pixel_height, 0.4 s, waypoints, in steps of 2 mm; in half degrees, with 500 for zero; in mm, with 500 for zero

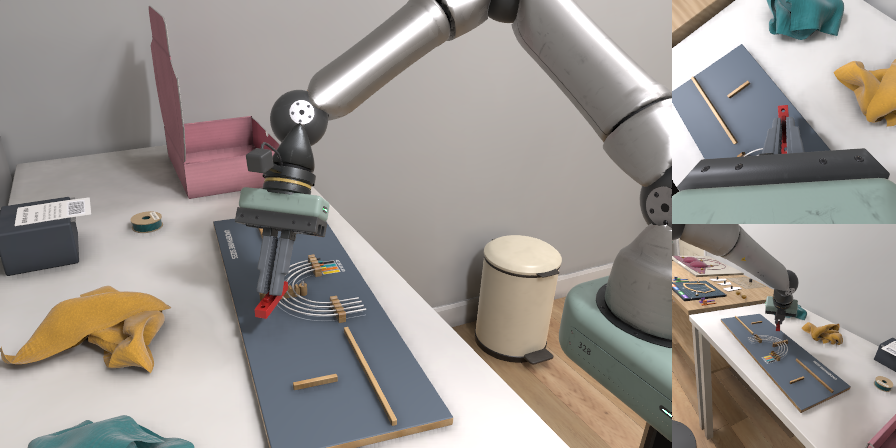R -89 410 660, -17 83 -53, -95 0 30, 7. Camera 1329, 0 44 90, 100 1 0

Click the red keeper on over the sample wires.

R273273460500542500493
